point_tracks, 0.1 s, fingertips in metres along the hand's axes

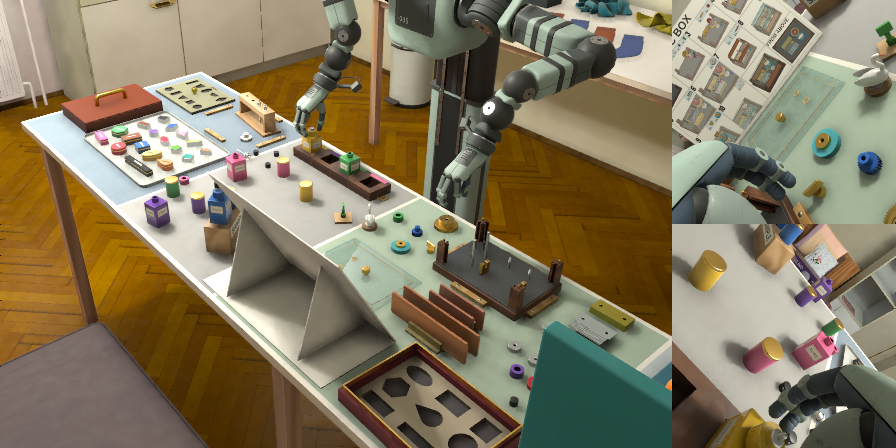R -65 -252 1925, 0 83 56, -80 33 -49, 36, tips 12 15 104, 20 64 105, 5 63 106, -9 35 52. L 260 -58 1586, 1 83 56, 78 -35 52, 51, tips 12 -8 104, 20 -70 105, 6 -71 106, -8 -34 56. Base. Camera 942, 0 -83 -56
0: (309.9, 86.7, 1.857)
1: (319.3, 126.0, 1.938)
2: (302.0, 131.6, 1.911)
3 thumb: (0.012, 0.015, 0.104)
4 index: (0.020, 0.064, 0.105)
5 middle: (0.005, 0.063, 0.106)
6 ring: (-0.009, 0.035, 0.052)
10: (458.2, 148.0, 1.519)
11: (464.3, 191.2, 1.604)
12: (442.2, 202.0, 1.568)
13 thumb: (0.012, -0.008, 0.104)
14 index: (0.020, -0.070, 0.105)
15 middle: (0.006, -0.071, 0.106)
16 ring: (-0.008, -0.034, 0.056)
base: (0.000, 0.000, 0.000)

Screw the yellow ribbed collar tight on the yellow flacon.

0: (310.2, 86.2, 1.856)
1: (319.4, 125.6, 1.937)
2: (302.5, 131.1, 1.910)
3 thumb: (0.012, 0.016, 0.104)
4 index: (0.020, 0.063, 0.105)
6 ring: (-0.009, 0.034, 0.055)
10: (458.3, 148.1, 1.519)
11: (464.5, 191.2, 1.604)
12: (442.1, 202.0, 1.567)
13 thumb: (0.012, -0.007, 0.104)
